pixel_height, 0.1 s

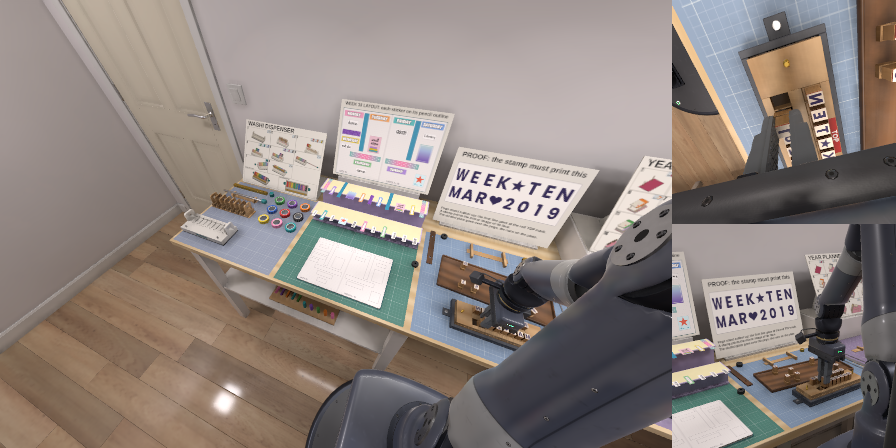R 413 627 236, 0 100 0, 37 0 93, 14. Base. Camera 686, 0 72 69, 100 0 0

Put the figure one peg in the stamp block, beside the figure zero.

R485320053500500500486 B500500500
